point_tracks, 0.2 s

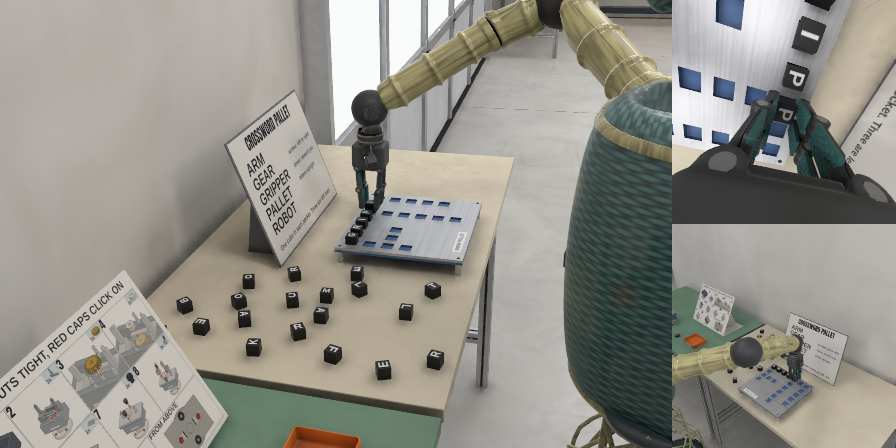R 87 -62 1862, 3 90 43, -95 -10 29, 24. Base. Camera 833, -4 -90 -43
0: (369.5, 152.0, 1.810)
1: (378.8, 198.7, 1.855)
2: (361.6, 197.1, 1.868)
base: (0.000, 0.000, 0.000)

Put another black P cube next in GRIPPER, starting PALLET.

0: (369.6, 154.5, 1.814)
1: (374.2, 200.6, 1.862)
2: (366.4, 199.9, 1.868)
